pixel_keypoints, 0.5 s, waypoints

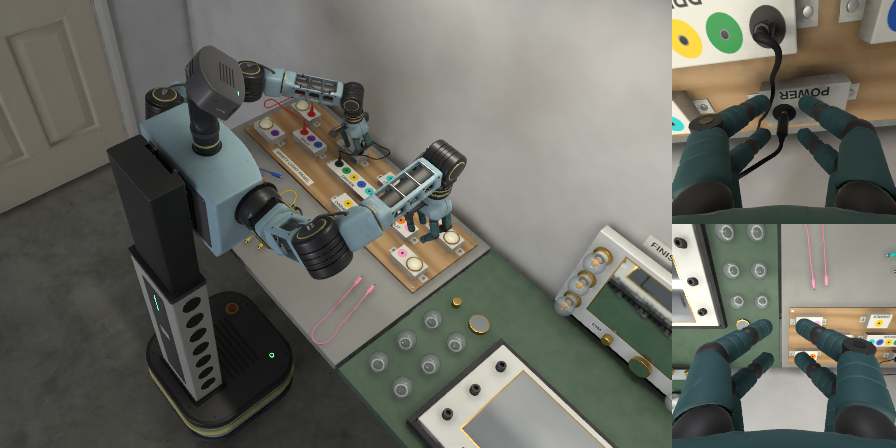R 199 10 1422, -7 61 79, -65 -63 43, 20, tips 19 -18 131, 19 18 131, -19 18 131, -19 -18 131. L 65 -252 2013, 8 53 84, -54 -69 48, 25, tips 19 21 131, 19 -21 131, -19 -21 131, -19 21 131. Base. Camera 1500, 7 -61 -79

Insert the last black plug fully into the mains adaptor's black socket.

R596454500592514500580497500t500500500i500500500m500500500r500500500 L518343499517375497523385500t500500500i500500500m500500500r500500500 B500500500
